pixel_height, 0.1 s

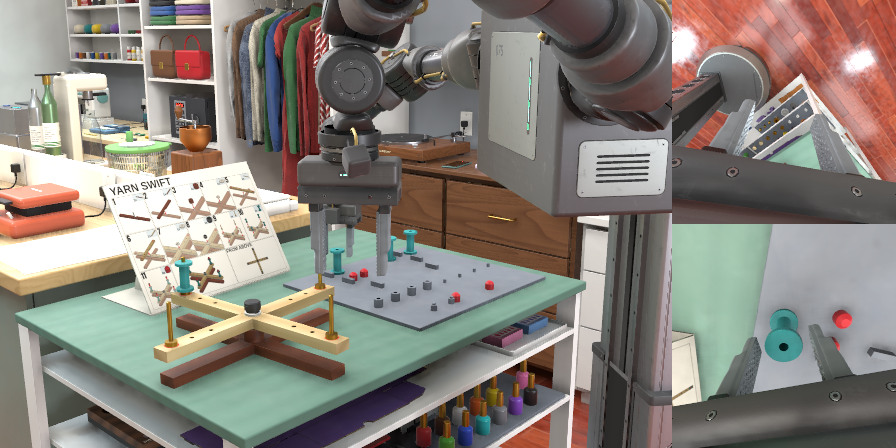R -4 534 1892, -1 100 0, 95 1 -31, 51. L 14 264 885, 0 100 0, -99 0 16, 60. Base. Camera 600, 0 24 97, 100 1 0

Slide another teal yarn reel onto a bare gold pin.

R336250066500500500460 L350262335 B500500500
